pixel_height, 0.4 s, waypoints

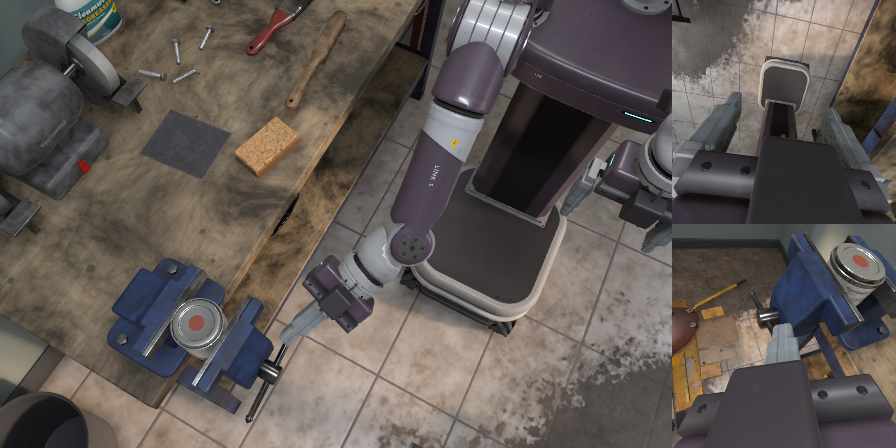R -64 783 182, -73 49 -48, -67 -37 64, 0. L 343 611 283, 0 100 0, -88 0 48, 94. Camera 873, 0 91 42, 100 0 0

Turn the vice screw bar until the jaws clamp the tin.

R294338029501500500500 L609221262
